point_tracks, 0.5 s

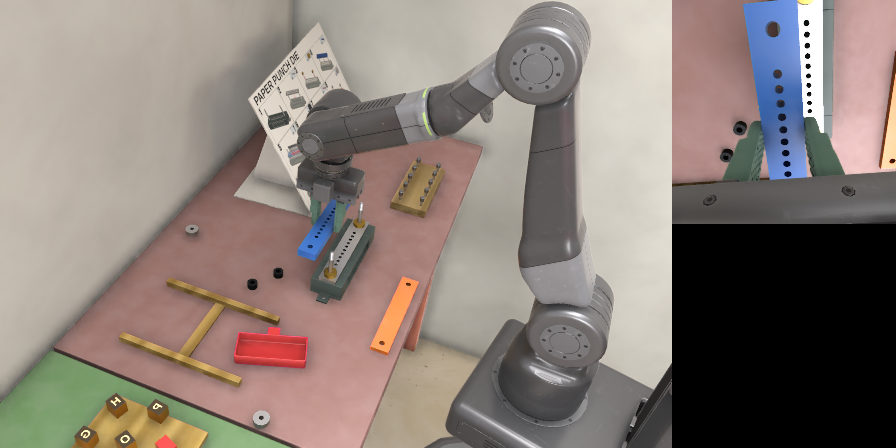R -17 -5 1210, -8 76 65, 93 29 -23, 33. Base. Camera 908, 7 -76 -65
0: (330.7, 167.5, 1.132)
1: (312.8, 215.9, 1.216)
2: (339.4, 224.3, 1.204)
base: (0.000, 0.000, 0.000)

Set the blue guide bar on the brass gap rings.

0: (353.8, 165.0, 1.153)
1: (337.4, 213.5, 1.236)
2: (358.8, 220.1, 1.226)
